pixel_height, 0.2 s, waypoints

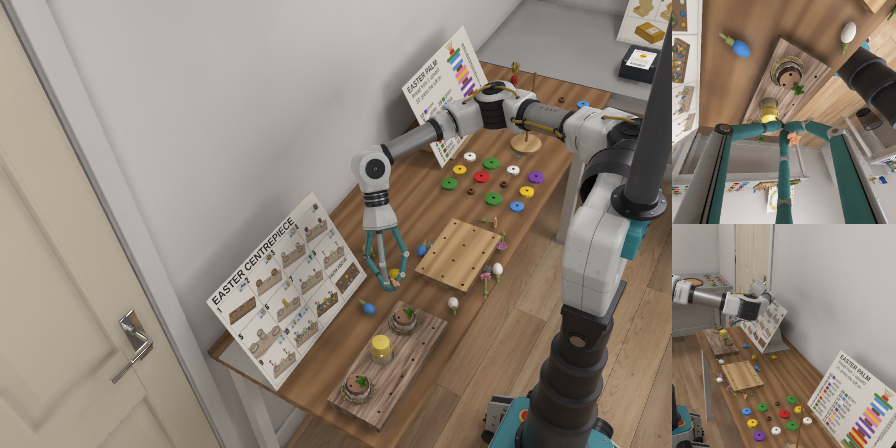R 9 1211 987, 8 82 -56, 78 -40 -48, 4, tips 0 -11 198, 6 4 199, -6 4 199. Base. Camera 1388, -7 70 71, 100 10 0

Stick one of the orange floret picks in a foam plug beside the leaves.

R377306173499519482496t500502499i490498496m509499497 B500500500
